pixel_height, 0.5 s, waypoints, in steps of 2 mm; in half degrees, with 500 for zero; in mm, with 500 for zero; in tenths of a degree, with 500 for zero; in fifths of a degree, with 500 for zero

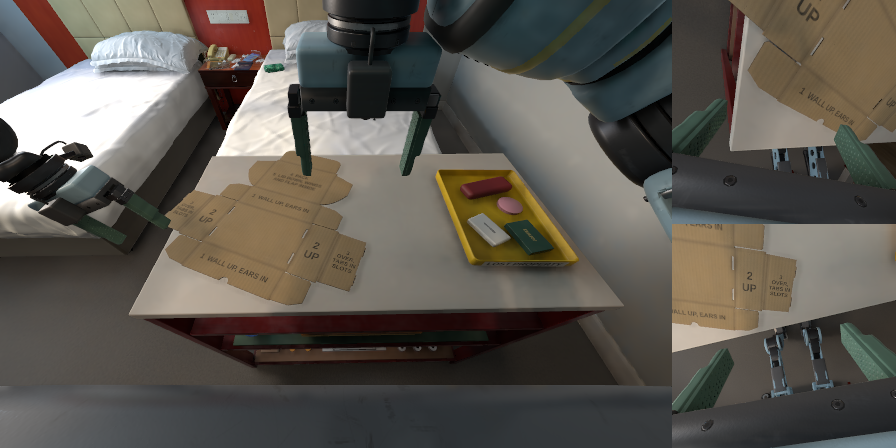R 25 172 231, 0 100 0, 100 0 0, 110. L -374 346 261, 36 93 0, 93 -36 4, 110. Base. Head 0 52. Camera 1273, 0 78 62, 100 0 0

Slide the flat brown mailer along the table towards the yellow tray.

R356162550 L210206453507545541500 B500500500 E501500
